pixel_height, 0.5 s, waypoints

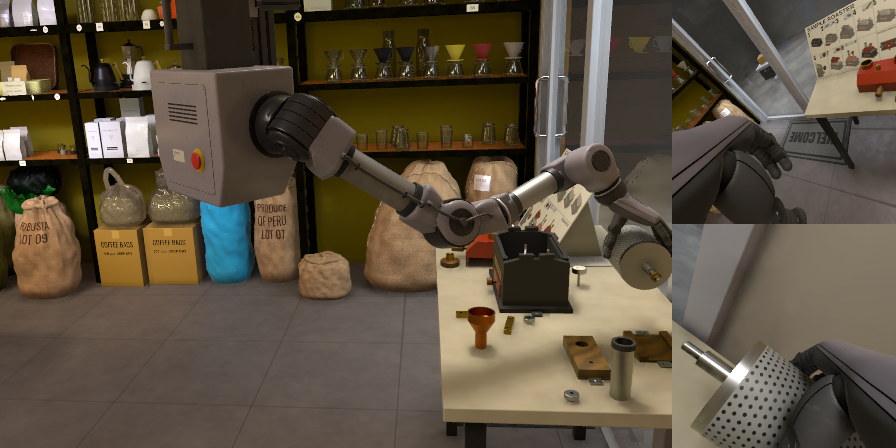R 608 469 1330, 1 100 0, 99 -1 -13, 95, tips 15 -8 124, 26 102 125, 5 101 125, -16 101 121, -40 103 103. L -109 316 2003, 0 100 -1, -78 -1 -62, 40, tips 15 -19 124, 23 -74 125, 5 -75 126, -13 -75 122, -34 -75 109. Base. Camera 662, -1 27 96, 100 5 0

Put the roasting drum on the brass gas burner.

R598219240500500501485t503545500i499479503m500484500r500490502l499500500 L304144345500500500499t500501500i500500500m500499500r500500500l500500500 B500500500
